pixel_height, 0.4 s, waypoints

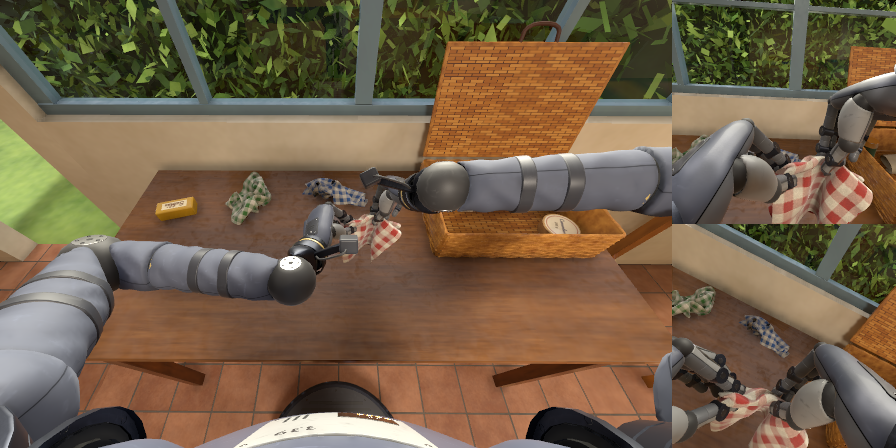R 89 440 371, -26 97 0, 0 0 100, 2, tips 14 32 126, 21 49 125, 4 50 126, -12 48 122, -27 49 109. L 31 446 349, 60 67 43, 29 31 -90, 0, tips 15 -37 125, 20 -51 126, 5 -50 126, -13 -47 121, -28 -49 109. Base. Head 0 52. Camera 692, 0 79 62, 100 0 0

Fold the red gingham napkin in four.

R379214252500493500498t501509498i499495498m500497498r500500500l500500500 L349223246t503470487i500516493m500508496r500500500l500499500 B500500500 E499500
